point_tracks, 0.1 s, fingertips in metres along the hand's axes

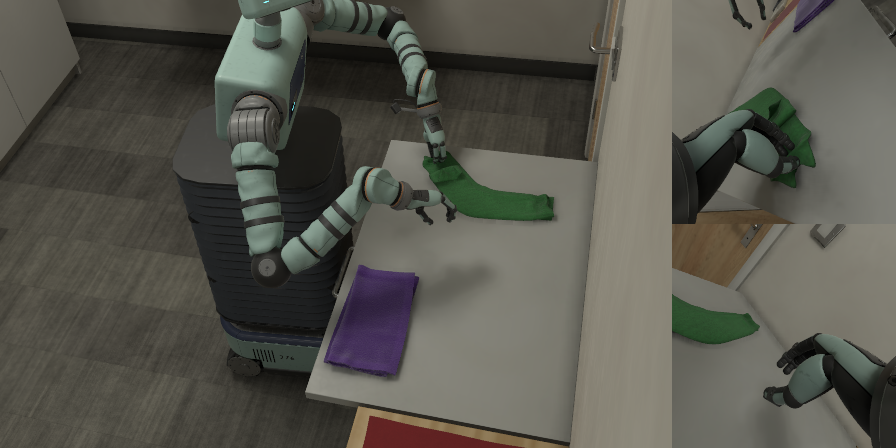R 237 -14 1938, 39 62 68, 92 -29 -27, 31, tips 13 18 105, 18 61 105, 3 61 105. L 262 -176 2234, 10 69 72, -37 -65 67, 8, tips 13 -28 104, 18 -49 105, 4 -48 105. Base. Camera 2320, -10 -68 -73
0: (421.4, 183.3, 1.856)
1: (427.7, 220.3, 1.945)
2: (448.6, 213.9, 1.931)
3 thumb: (0.013, 0.018, 0.105)
4 index: (0.018, 0.061, 0.105)
5 middle: (0.003, 0.061, 0.105)
10: (433.0, 121.6, 2.147)
11: (431.6, 153.4, 2.243)
12: (436.3, 159.7, 2.224)
13 thumb: (0.013, -0.028, 0.104)
14 index: (0.018, -0.049, 0.105)
15 middle: (0.004, -0.048, 0.105)
base: (0.000, 0.000, 0.000)

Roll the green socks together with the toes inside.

0: (421.6, 183.2, 1.856)
1: (427.9, 220.2, 1.945)
2: (448.8, 213.9, 1.931)
10: (433.1, 122.5, 2.150)
11: (432.2, 154.9, 2.244)
12: (435.6, 159.5, 2.230)
13 thumb: (0.013, -0.032, 0.104)
14 index: (0.018, -0.045, 0.105)
15 middle: (0.004, -0.044, 0.105)
